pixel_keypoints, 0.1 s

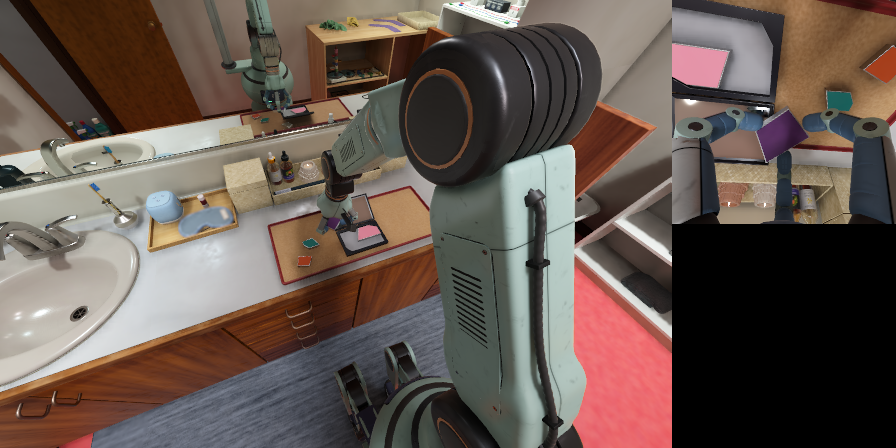R -15 -6 739, -11 48 87, -99 -8 -8, 48, tips 0 -33 135, 27 15 135, -28 16 135. Base. Camera 638, 0 -62 -79

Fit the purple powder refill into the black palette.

R506463506511506489494495508t500502499i500500500m501498499 B500500500
